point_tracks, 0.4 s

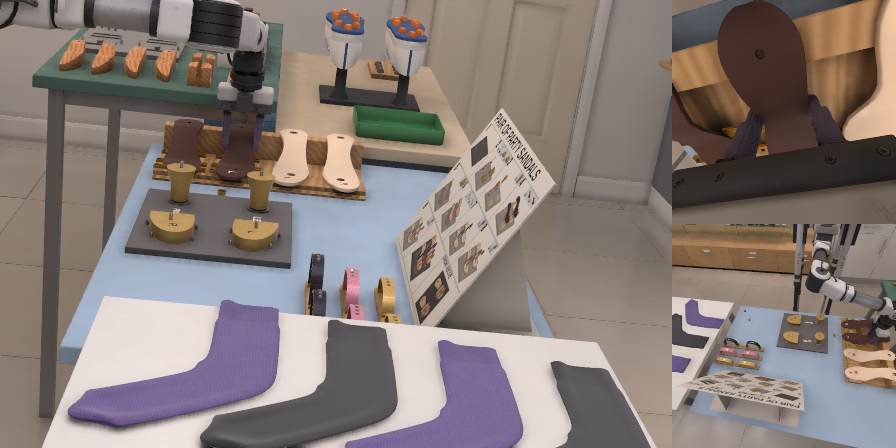R -196 -165 2262, -12 93 34, 99 10 8, 51. Base. Camera 687, 12 -93 -34
0: (245.4, 86.1, 2.221)
1: (223.0, 141.0, 2.259)
2: (257.1, 144.6, 2.265)
base: (0.000, 0.000, 0.000)

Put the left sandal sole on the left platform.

0: (248.5, 52.5, 2.195)
1: (229.1, 109.1, 2.234)
2: (257.3, 112.0, 2.238)
